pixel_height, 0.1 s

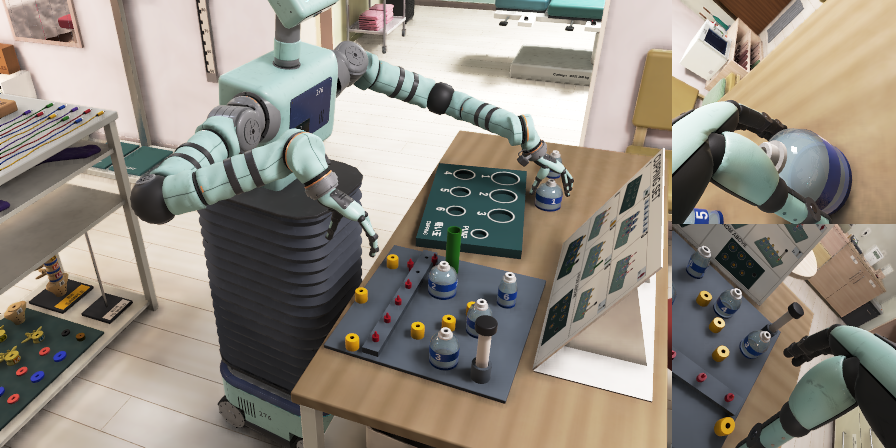R 6 693 1034, 0 100 0, 86 0 -51, 81, tips 13 -10 103, 18 89 104, 3 90 105. L 551 882 1535, 0 100 0, -100 0 9, 81, tips 13 8 104, 20 -86 105, 5 -86 105. Base. Camera 925, -2 53 85, 100 3 0

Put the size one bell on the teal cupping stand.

R350241232 L549191040500500500500t500500501i500500500m500500500
